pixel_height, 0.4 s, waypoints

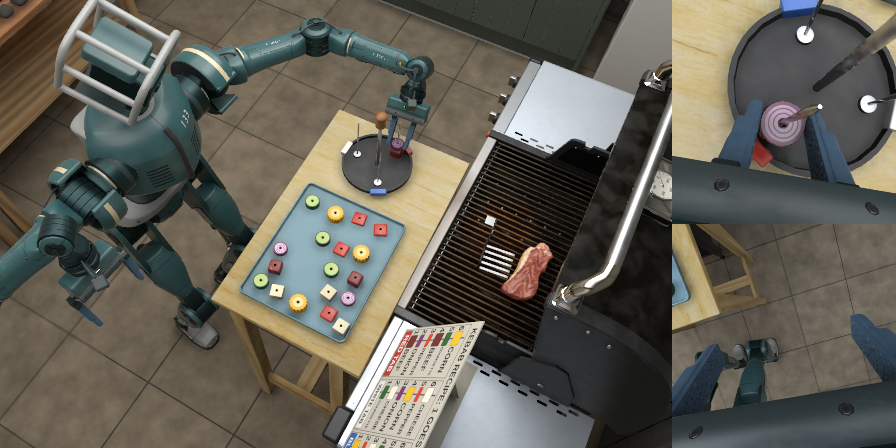R -446 1168 484, 24 96 -17, -56 -1 -83, 110. L 168 1387 1035, -24 82 -52, -91 0 41, 37. Base. Camera 1453, 0 87 49, 100 0 0

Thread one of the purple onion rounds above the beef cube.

R116296285 L397143055500500500495 B500500500
